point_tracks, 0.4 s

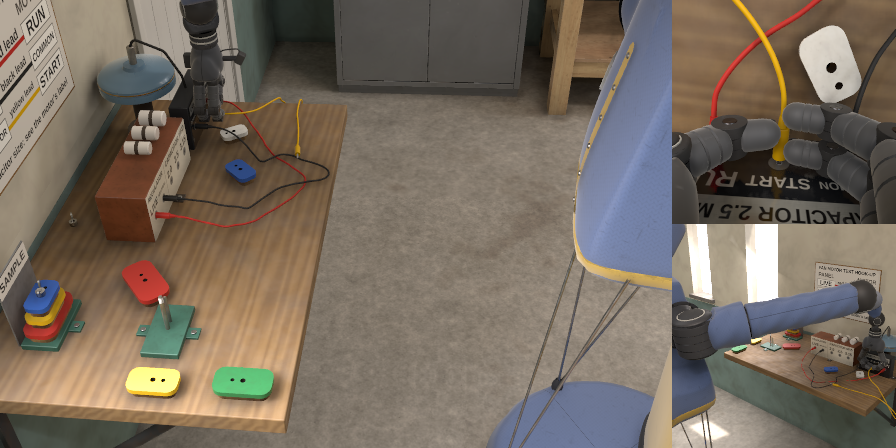R -276 -250 1899, 3 77 64, -8 64 -77, 1, tips 0 -14 159, 15 8 160, -15 11 160. Base. Camera 1057, -4 -77 -64
0: (206.9, 66.3, 1.822)
1: (214.8, 110.8, 1.907)
2: (213.0, 115.8, 1.890)
3: (0.000, -0.014, 0.159)
4: (0.015, 0.008, 0.160)
5: (-0.015, 0.011, 0.160)
base: (0.000, 0.000, 0.000)

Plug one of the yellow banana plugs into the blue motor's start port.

0: (200.8, 66.0, 1.823)
1: (209.6, 110.8, 1.907)
2: (207.9, 115.5, 1.891)
3: (0.000, 0.000, 0.150)
4: (0.015, -0.003, 0.153)
5: (-0.015, -0.001, 0.154)
